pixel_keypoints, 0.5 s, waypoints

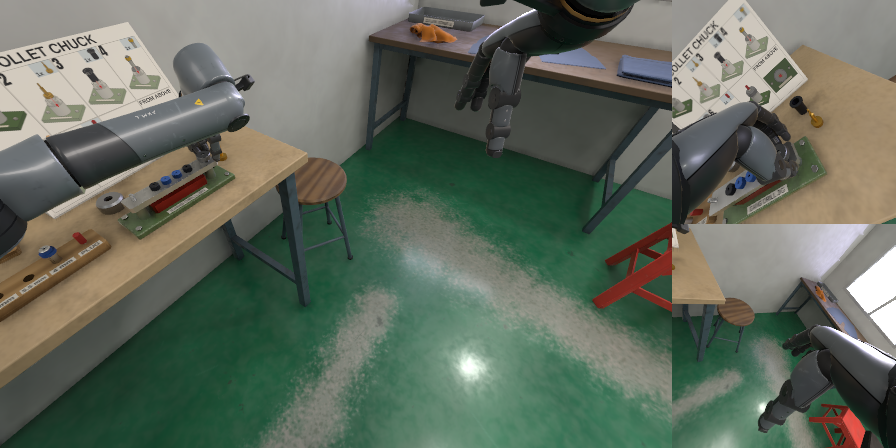R 188 -133 378, 0 69 73, 6 -73 69, 96, tips 17 -13 122, 29 106 123, 6 107 125, -18 107 121. L -293 -166 672, 0 68 73, 82 42 -39, 33, tips 17 -23 124, 26 -72 125, 6 -74 125, -13 -40 67. Base. Camera 454, 0 -69 -73

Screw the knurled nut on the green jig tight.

R689176502659381500634316501 L336324461365408468352397465t501501500i500501500m500503499r500500500 B500500497
